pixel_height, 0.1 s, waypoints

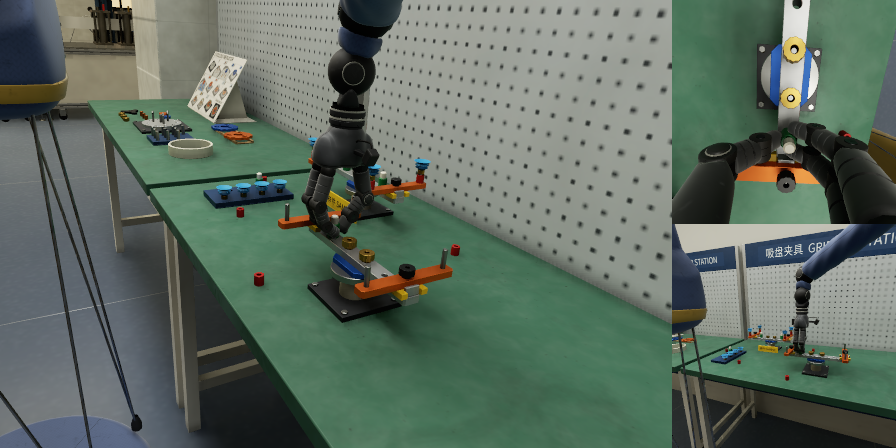R 24 338 828, -2 100 -1, -86 -3 -51, 4, tips 0 -13 175, 15 14 177, -15 13 177. Base. Camera 446, 2 38 92, 100 -6 0

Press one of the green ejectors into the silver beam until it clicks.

R335220114500500500496t500506498i500495498m500496498 B500500500
